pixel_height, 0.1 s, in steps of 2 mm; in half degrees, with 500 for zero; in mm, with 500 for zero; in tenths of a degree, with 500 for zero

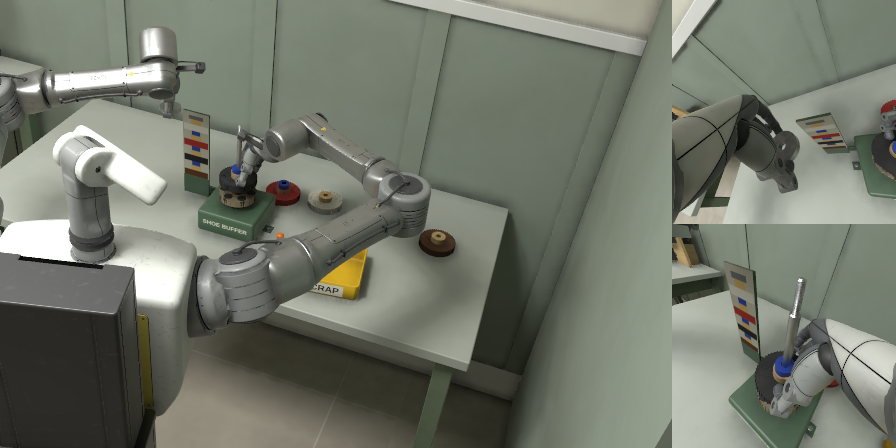R -131 1047 1543, -47 88 -1, -3 0 100, 29, tips 15 20 122, 16 82 124, 7 47 80, -11 43 71. L -294 900 1571, 0 100 0, 14 0 -99, 26, tips 15 -20 122, 17 -77 124, 7 -49 68, -11 -47 60. Base. Camera 1929, 6 60 79, 99 -10 0

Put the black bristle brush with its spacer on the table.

R237173441500500500498t500502500i500496500m499500500r500501500 L169109514500500500485t501489498i502512496m500500500r500500500 B500500500
